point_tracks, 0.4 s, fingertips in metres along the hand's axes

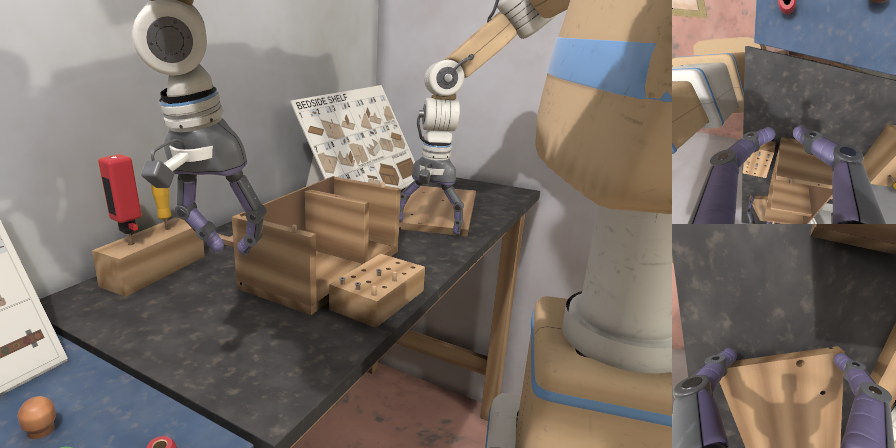R 203 -4 1147, -4 93 38, -89 -20 41, 114, tips 0 -64 146, 0 67 146. L -126 20 616, 13 86 50, -94 -6 35, 20, tips 0 19 146, 0 -18 147. Base. Camera 430, 0 -93 -36
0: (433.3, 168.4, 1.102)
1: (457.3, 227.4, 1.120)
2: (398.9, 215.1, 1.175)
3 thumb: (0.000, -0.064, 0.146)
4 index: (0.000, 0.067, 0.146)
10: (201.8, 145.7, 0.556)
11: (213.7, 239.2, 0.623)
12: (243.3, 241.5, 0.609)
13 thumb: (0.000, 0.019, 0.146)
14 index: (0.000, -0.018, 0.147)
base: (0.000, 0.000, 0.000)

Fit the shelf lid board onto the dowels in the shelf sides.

0: (433.8, 161.8, 1.097)
1: (453.4, 219.9, 1.119)
2: (404.5, 210.4, 1.165)
4 index: (0.000, 0.044, 0.149)
10: (201.5, 145.9, 0.556)
11: (213.5, 239.3, 0.623)
12: (242.8, 241.6, 0.609)
